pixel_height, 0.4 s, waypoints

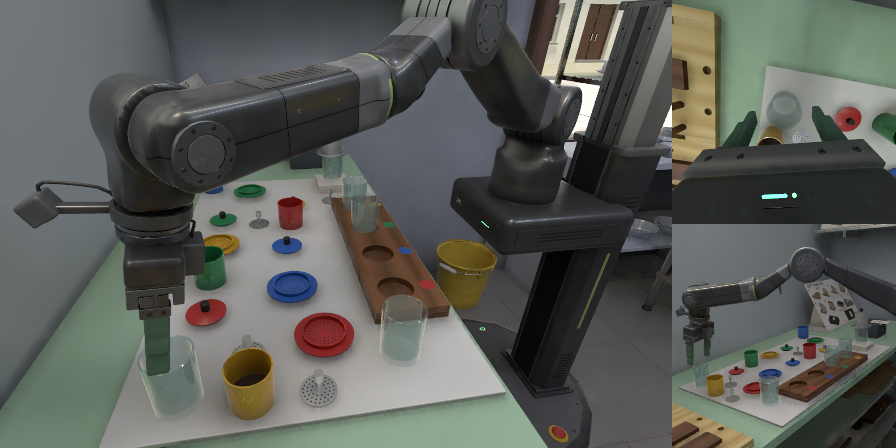R -191 289 301, -15 99 -7, -41 0 91, 79. Base. Camera 409, 0 46 89, 100 -1 0

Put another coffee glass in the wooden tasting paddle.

R167361072500499500500 B500500500
